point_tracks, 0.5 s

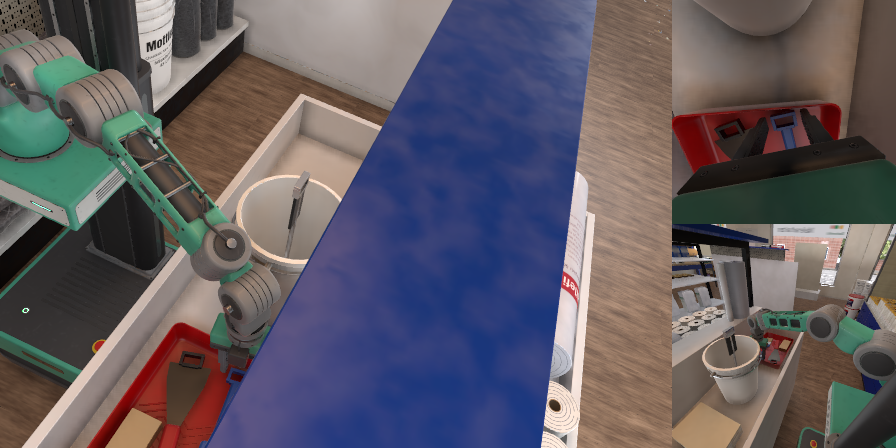R -179 276 1024, -17 65 74, 96 28 -2, 56. Camera 1019, 19 -63 -76
0: (244.1, 337.3, 0.935)
1: (221.9, 362.6, 1.025)
2: (260.2, 373.8, 1.024)

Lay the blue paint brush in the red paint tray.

0: (229.7, 292.9, 0.858)
1: (213.5, 332.7, 0.945)
2: (259.4, 342.1, 0.934)
